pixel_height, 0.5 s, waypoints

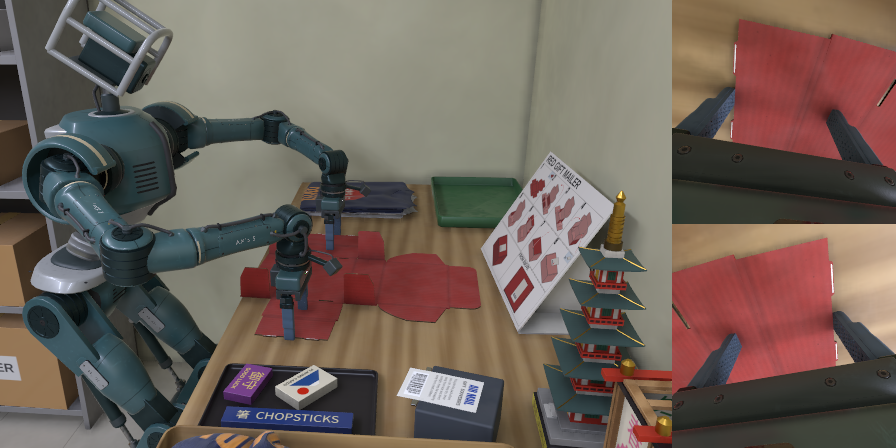R -86 603 1078, 0 100 4, -17 4 -98, 105. L -12 603 1516, -1 100 -4, -16 -4 -99, 105. Base. Camera 617, 0 35 94, 100 1 0

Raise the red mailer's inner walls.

R296304040505500499499 L332230039495501501499 B500500500
